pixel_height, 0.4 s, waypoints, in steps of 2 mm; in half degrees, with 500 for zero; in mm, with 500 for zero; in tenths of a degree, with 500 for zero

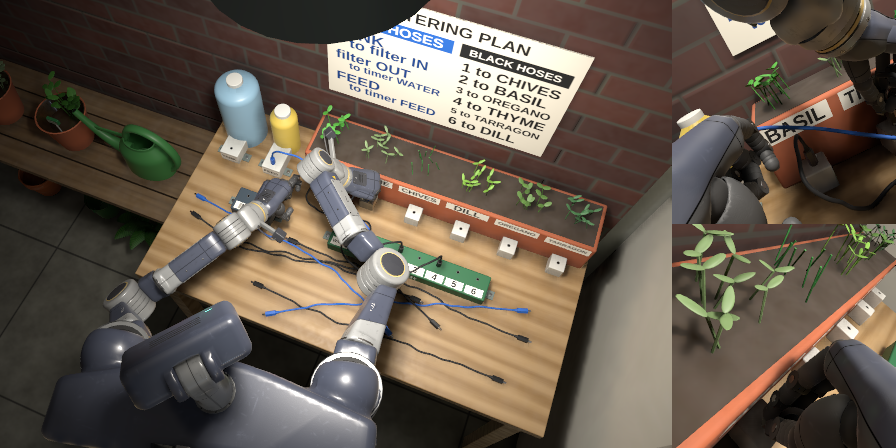R 56 1439 772, 5 99 16, 100 -4 -3, 0, tips 16 41 125, 24 50 125, 6 46 123, -9 41 61, -21 40 55. L -127 1417 731, 40 87 28, -34 42 -84, 27, tips 16 -18 107, 16 -75 108, 7 -44 74, -9 -40 66, -21 -39 59. Base. Camera 2372, -1 91 42, 100 2 0

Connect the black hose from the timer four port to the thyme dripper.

R366189464500500500500t499505499i499499500m501502502r500500500l500500500 L295199477500500500499t500500500i500500500m500500500r500500500l500500500 B500500500
